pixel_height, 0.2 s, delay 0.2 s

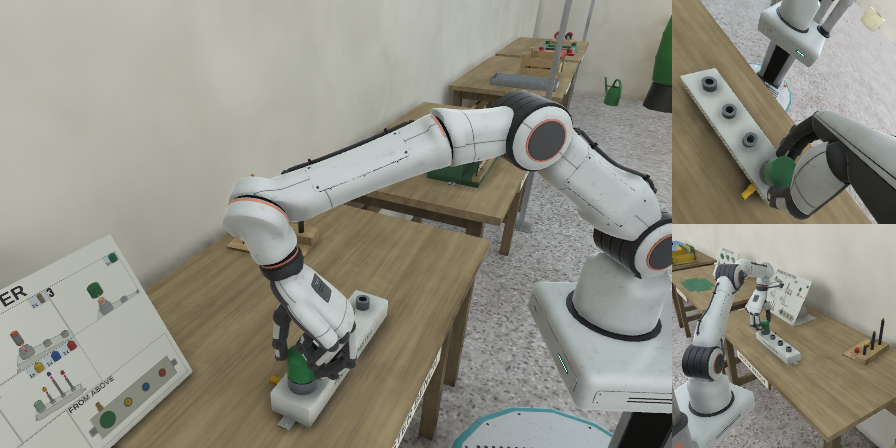R -48 592 616, -28 96 4, 95 29 -14, 49, tips 20 30 177, 33 100 178, 8 100 177, -14 61 79, -31 59 72. Base. Camera 697, 0 48 88, 100 -1 0

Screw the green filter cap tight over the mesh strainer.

R304355106499478501506t500496500i500503500m500504500r500500500l501499501 B500500500
